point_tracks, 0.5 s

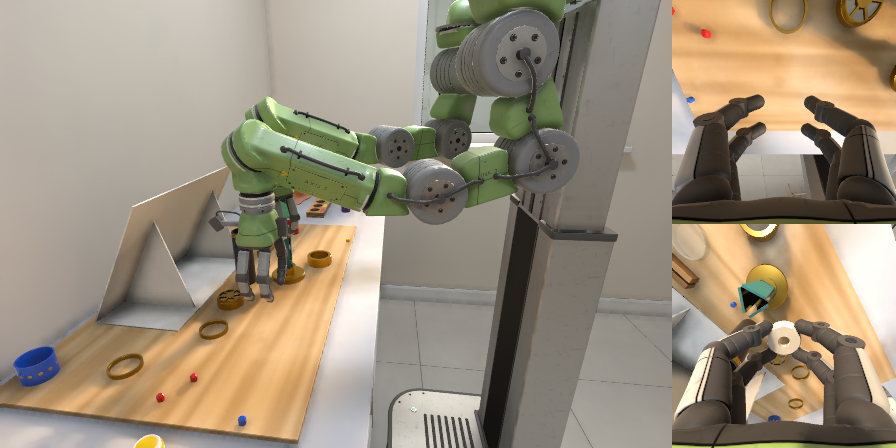R -137 19 845, 2 94 35, 69 24 -69, 23, tips 18 -19 146, 18 19 146, -18 17 146, -18 -17 146. L -131 115 672, 2 94 34, 17 -34 92, 43, tips 19 30 146, 18 -30 147, -18 -30 147, -18 30 146. Base. Camera 1260, -2 -94 -34
0: (272.1, 180.9, 0.803)
1: (271.1, 228.8, 0.860)
2: (281.7, 233.4, 0.830)
3: (0.018, -0.019, 0.146)
4: (0.018, 0.019, 0.146)
5: (-0.018, 0.017, 0.146)
6: (-0.018, -0.017, 0.146)
10: (258.6, 224.4, 0.631)
11: (270.5, 276.7, 0.702)
12: (258.4, 293.8, 0.643)
13: (0.019, 0.030, 0.146)
14: (0.018, -0.030, 0.147)
15: (-0.018, -0.030, 0.147)
16: (-0.018, 0.030, 0.146)
base: (0.000, 0.000, 0.000)

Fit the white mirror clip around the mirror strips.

0: (274.1, 183.1, 0.814)
1: (274.8, 231.1, 0.864)
2: (281.5, 234.1, 0.846)
3: (0.017, -0.012, 0.144)
4: (0.020, 0.009, 0.143)
5: (-0.016, 0.009, 0.143)
6: (-0.016, -0.009, 0.143)
10: (258.6, 224.4, 0.631)
11: (270.5, 276.7, 0.702)
12: (258.5, 293.7, 0.643)
15: (-0.018, -0.030, 0.146)
